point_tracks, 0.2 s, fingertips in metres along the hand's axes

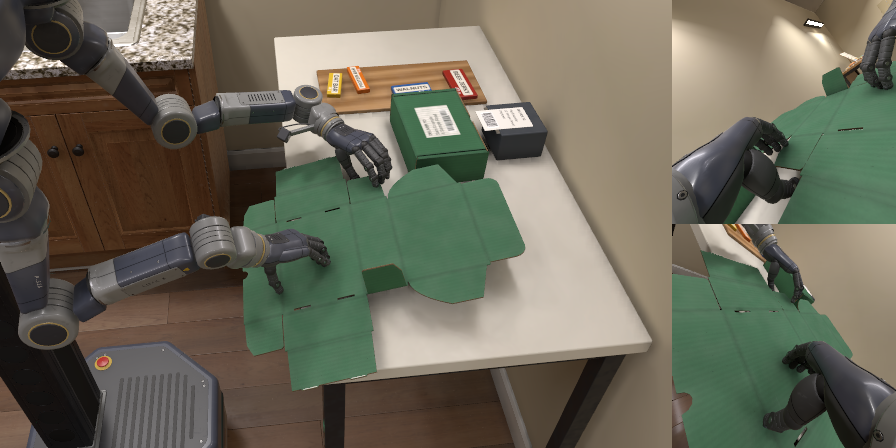R -75 92 1260, 26 66 70, 72 -62 32, 79, tips 15 0 124, 21 94 125, 4 94 125, -12 95 122, -27 95 107. L 69 -90 1414, 44 88 17, -49 8 87, 50, tips 15 -15 124, 21 -80 126, 4 -79 125, -13 -80 122, -28 -82 109. Base. Camera 973, 0 -71 -71
0: (276.0, 229.9, 1.175)
1: (276.6, 287.6, 1.244)
2: (314.9, 254.5, 1.275)
3 thumb: (0.015, 0.000, 0.124)
4 index: (0.021, 0.094, 0.125)
5 middle: (0.004, 0.094, 0.125)
6 ring: (-0.012, 0.095, 0.122)
7 little: (-0.027, 0.095, 0.107)
10: (342.4, 130.8, 1.393)
11: (358.4, 183.3, 1.444)
12: (375.7, 179.0, 1.383)
13 thumb: (0.015, -0.015, 0.124)
14 index: (0.021, -0.080, 0.126)
15 middle: (0.004, -0.079, 0.125)
16 ring: (-0.013, -0.080, 0.122)
17 little: (-0.028, -0.082, 0.109)
base: (0.000, 0.000, 0.000)

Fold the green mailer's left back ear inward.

0: (279.1, 232.3, 1.179)
1: (277.0, 289.9, 1.247)
2: (316.1, 257.2, 1.281)
3 thumb: (0.015, -0.001, 0.124)
6 ring: (-0.012, 0.094, 0.122)
7 little: (-0.027, 0.096, 0.107)
10: (342.8, 133.2, 1.387)
11: (358.9, 185.9, 1.438)
12: (376.3, 181.6, 1.377)
14 index: (0.021, -0.079, 0.126)
15 middle: (0.004, -0.079, 0.126)
17 little: (-0.028, -0.083, 0.109)
